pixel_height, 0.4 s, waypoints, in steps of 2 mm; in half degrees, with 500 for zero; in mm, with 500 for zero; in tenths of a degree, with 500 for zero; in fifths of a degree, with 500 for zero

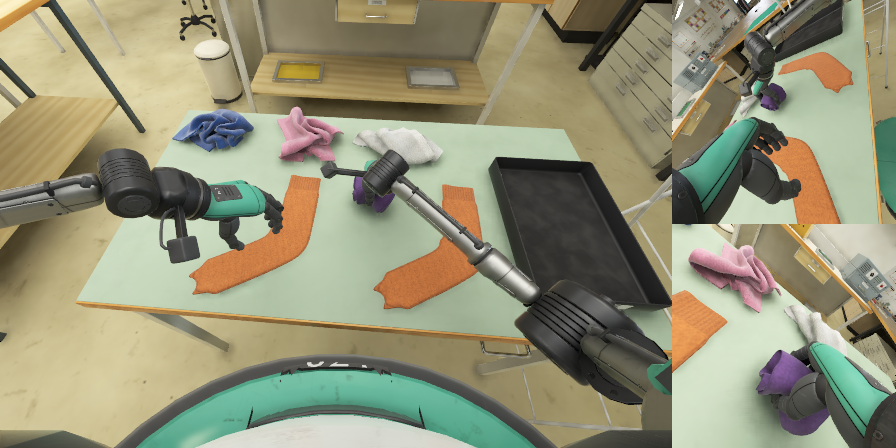R 84 549 441, 0 100 2, 13 -2 99, 22, tips 15 28 124, 21 65 125, 4 65 125, -13 61 122, -28 62 109. L -143 439 259, 0 100 0, -82 -1 -57, 54, tips 15 -12 124, 21 -81 126, 4 -81 125, -12 -81 121, -28 -83 109. Base. Head 0 54. Camera 1371, 0 84 54, 100 0 0

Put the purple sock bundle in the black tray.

R378176443500500500499t500501500i500499500m500500500r500499500l500500500 L256234466500500500499t500500500i500500500m500500500r500500500l500500500 B500500500
